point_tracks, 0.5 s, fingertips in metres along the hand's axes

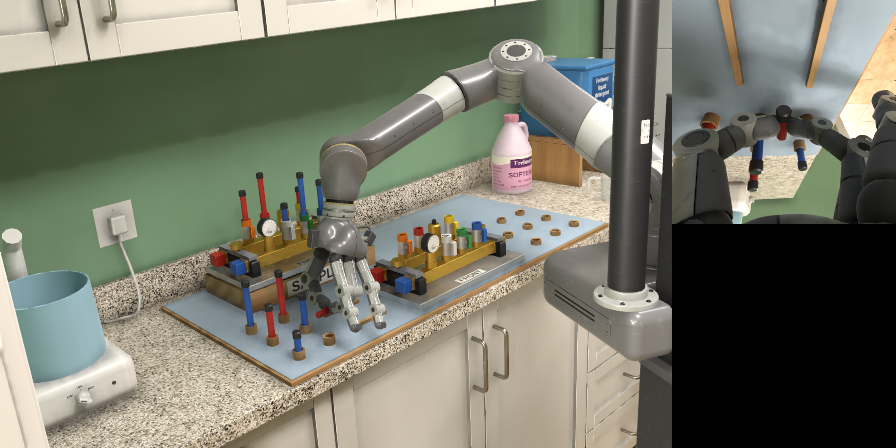R -12 162 1339, -9 99 7, 66 11 -74, 6, tips 0 -17 157, 30 104 172, 0 12 159, -30 104 173. Camera 1502, -9 -95 -31
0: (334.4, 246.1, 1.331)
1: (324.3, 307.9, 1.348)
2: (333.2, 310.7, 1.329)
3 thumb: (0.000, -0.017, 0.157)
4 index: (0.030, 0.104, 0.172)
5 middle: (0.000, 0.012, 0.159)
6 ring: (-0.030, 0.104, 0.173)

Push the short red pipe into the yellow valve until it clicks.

0: (338.8, 225.3, 1.326)
1: (332.6, 286.7, 1.352)
2: (338.1, 289.2, 1.336)
3 thumb: (0.000, -0.013, 0.155)
4 index: (0.030, 0.095, 0.176)
5 middle: (0.000, 0.007, 0.157)
6 ring: (-0.030, 0.108, 0.170)
